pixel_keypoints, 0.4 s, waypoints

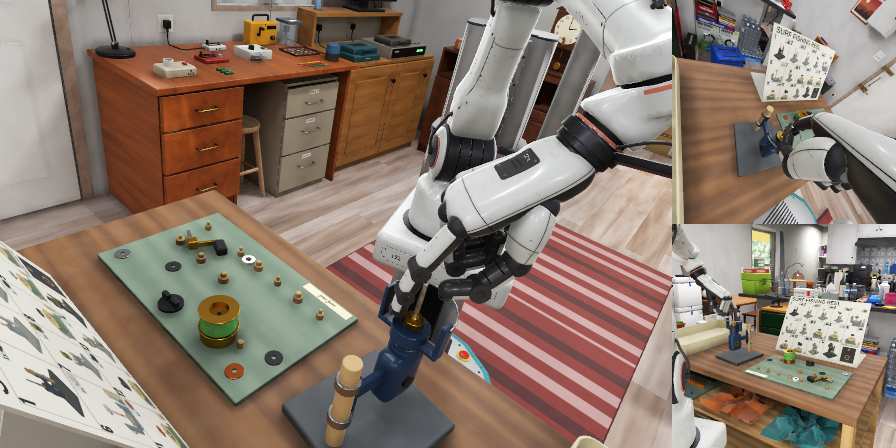R 167 88 537, 0 85 53, -100 -3 4, 0, tips 46 111 134, 39 161 170, 8 57 91, -14 53 84, -31 53 78. Base. Camera 520, 15 -83 -53

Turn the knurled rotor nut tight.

R677478512664610511647609511t500500500i500493503m500500500r500500500l500500500 B500500500
